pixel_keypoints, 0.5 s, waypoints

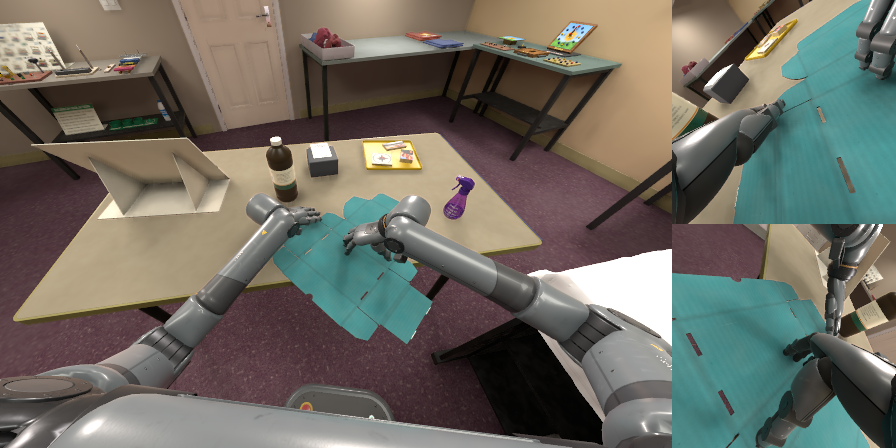R 95 88 674, 17 58 80, -93 -18 32, 96, tips 17 -16 120, 29 109 122, 6 112 122, -18 110 119. L -118 37 762, 1 69 72, -42 66 -63, 29, tips 59 -103 74, 33 -143 96, 6 -155 99, -22 -144 97. Base. Head 6 49. Camera 1308, 0 -66 -75

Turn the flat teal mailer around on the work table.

R528510505549550502512537504t500500500i500501500m500497501r500500500 L446488473449533478455521471t501501500i500500500m500502502r500500501 B500500500 E499500
